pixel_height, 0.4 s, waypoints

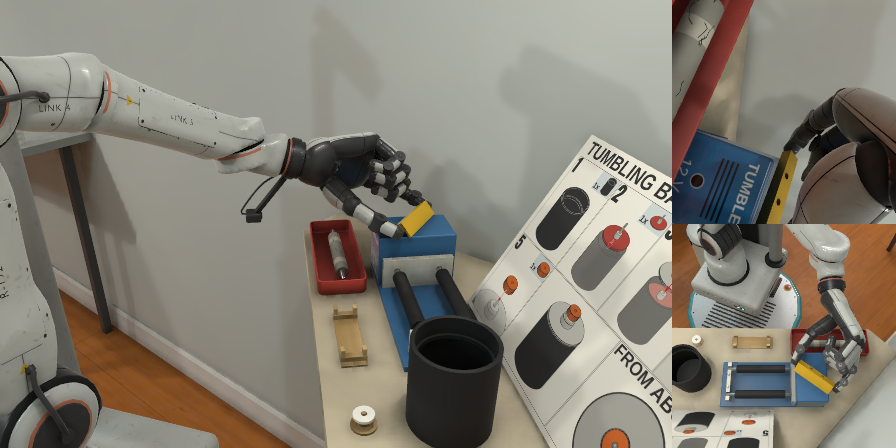R 112 379 816, 80 40 -45, 49 0 87, 65, tips 21 7 176, 22 125 178, 9 62 105, -14 57 94, -30 56 84. Camera 487, 0 43 90, 100 1 0

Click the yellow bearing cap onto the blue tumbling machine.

R406211113500500500484t502534498i502464497m500499494r500500495l501501495
